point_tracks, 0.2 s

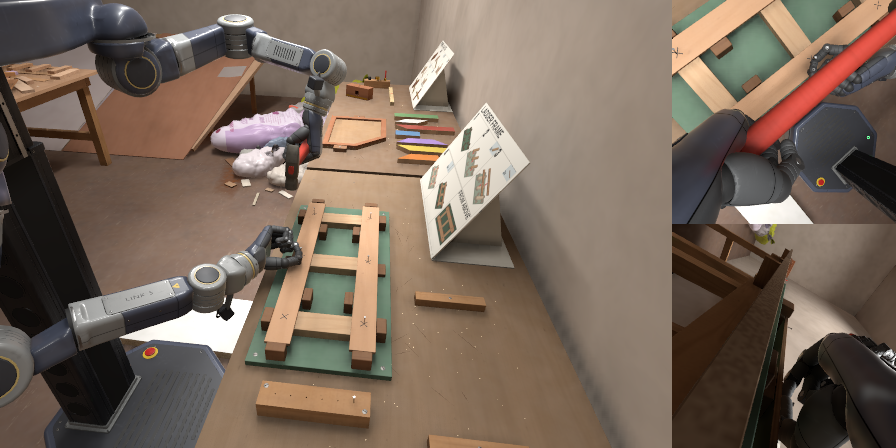R -72 60 864, 94 0 34, -27 -60 76, 0, tips 18 40 106, 19 51 108, 7 43 71, -10 41 63, -22 39 57. L -128 -148 924, -83 52 19, -55 -83 -13, 0, tips 35 -65 102, 20 -42 64, 5 -40 64, -10 -37 60, -22 -34 57. Base. Camera 573, 3 -84 -55
0: (247.6, 251.3, 0.823)
1: (303.6, 252.9, 0.856)
2: (301.7, 247.1, 0.871)
3: (0.018, 0.040, 0.106)
4: (0.019, 0.051, 0.108)
5: (0.007, 0.043, 0.071)
6: (-0.010, 0.041, 0.063)
7: (-0.022, 0.039, 0.057)
10: (322.8, 131.9, 0.901)
11: (278.6, 156.9, 0.922)
12: (283.3, 164.1, 0.925)
13: (0.035, -0.065, 0.102)
14: (0.020, -0.042, 0.064)
15: (0.005, -0.040, 0.064)
16: (-0.010, -0.037, 0.060)
17: (-0.022, -0.034, 0.057)
base: (0.000, 0.000, 0.000)

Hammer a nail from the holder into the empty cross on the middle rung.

0: (247.5, 252.2, 0.823)
1: (303.5, 253.8, 0.856)
2: (301.6, 247.9, 0.871)
3: (0.018, 0.042, 0.106)
4: (0.020, 0.049, 0.106)
7: (-0.021, 0.039, 0.057)
10: (322.8, 131.4, 0.901)
11: (278.6, 156.8, 0.922)
12: (283.4, 163.9, 0.924)
13: (0.034, -0.066, 0.101)
14: (0.020, -0.043, 0.060)
15: (0.005, -0.042, 0.062)
16: (-0.011, -0.044, 0.053)
17: (-0.022, -0.041, 0.048)
